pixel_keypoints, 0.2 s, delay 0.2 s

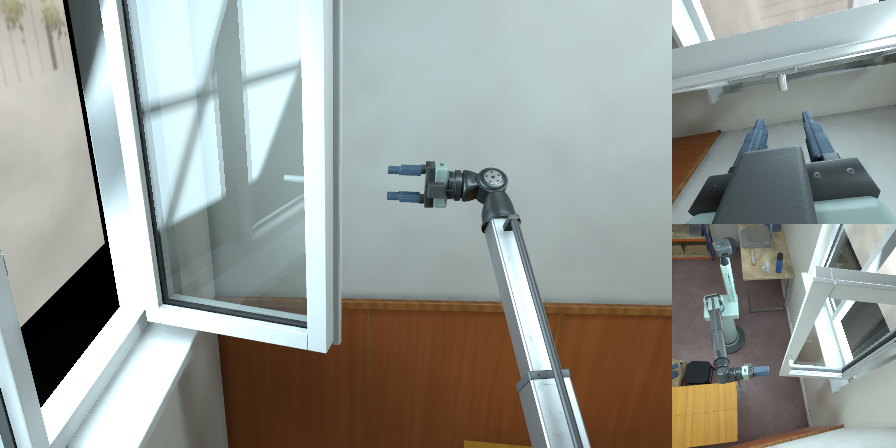R 129 -93 1382, -99 -4 10, 0 -91 -41, 51. Camera 2099, 0 -91 -41

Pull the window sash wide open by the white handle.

done
